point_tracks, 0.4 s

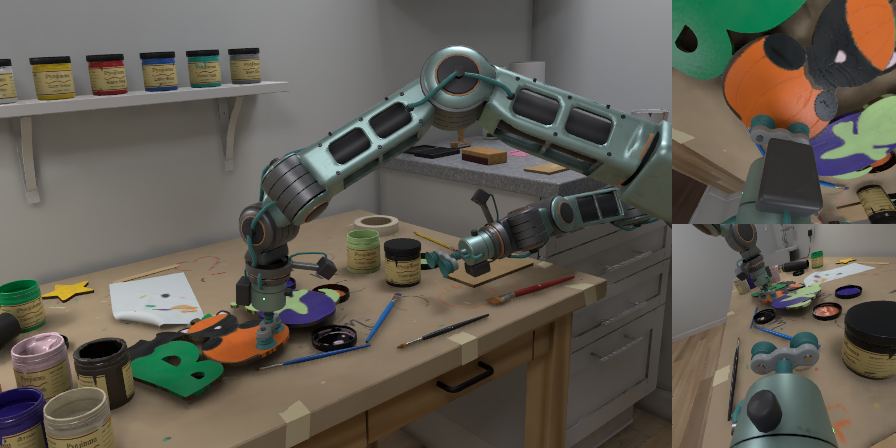R 178 71 1072, -91 33 -26, -35 -25 91, 40. L -105 179 937, -5 94 33, 16 -32 93, 0. Camera 443, -5 -96 -27
0: (492.4, 240.6, 1.103)
1: (444.1, 268.7, 1.045)
2: (427.2, 258.3, 1.099)
10: (268.1, 267.6, 0.897)
11: (269.0, 335.5, 0.946)
12: (265.6, 342.0, 0.927)

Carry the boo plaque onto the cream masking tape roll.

0: (492.6, 240.4, 1.104)
1: (444.3, 268.4, 1.046)
2: (427.4, 258.1, 1.100)
10: (297.8, 254.7, 0.912)
11: (302.5, 321.7, 0.962)
12: (298.7, 327.9, 0.944)
